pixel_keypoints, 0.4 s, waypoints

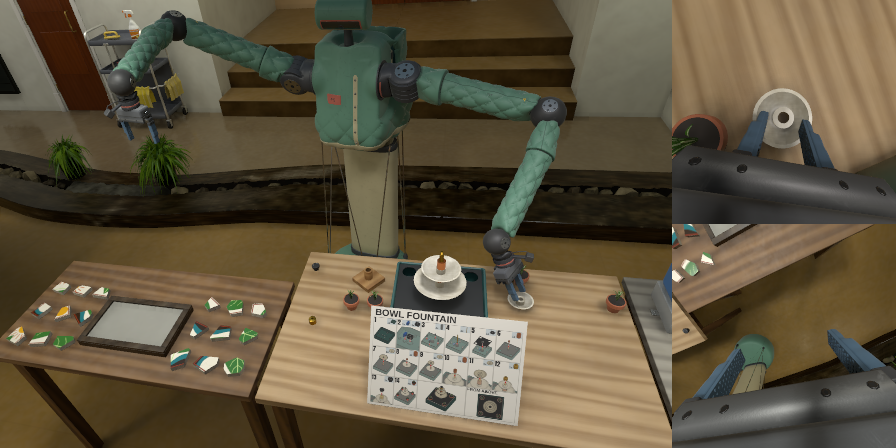R -705 -314 1674, 9 78 62, -92 -16 34, 110. L 631 238 1582, 45 86 25, -67 51 -55, 42. Base. Camera 1263, -9 -78 -62

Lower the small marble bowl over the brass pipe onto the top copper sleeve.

R296325500 L670566504 B500500500
